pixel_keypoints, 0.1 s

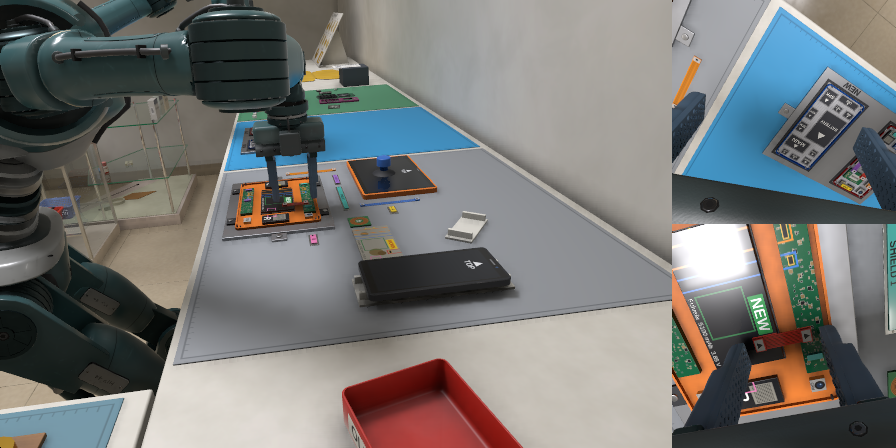R -70 -54 818, 5 90 43, 99 -10 9, 52. L -208 -347 1015, 6 91 42, -46 -35 81, 110. Base. Camera 1179, -6 -91 -42

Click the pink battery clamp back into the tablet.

R454339462 L393161500 B500500500
